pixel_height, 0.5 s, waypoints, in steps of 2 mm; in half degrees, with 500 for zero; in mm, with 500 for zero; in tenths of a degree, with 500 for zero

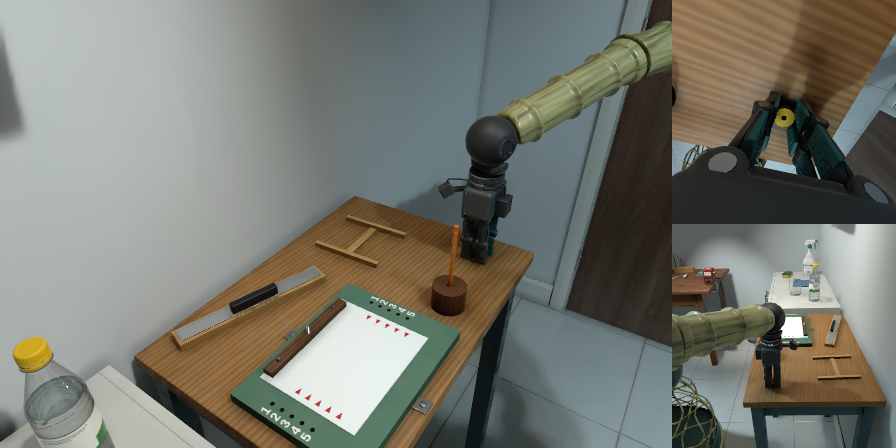R 262 575 802, 1 100 -1, 59 0 80, 21. Base. Camera 1375, -2 53 85, 100 4 0

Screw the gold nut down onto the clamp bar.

R478237414500500501479 B500500500
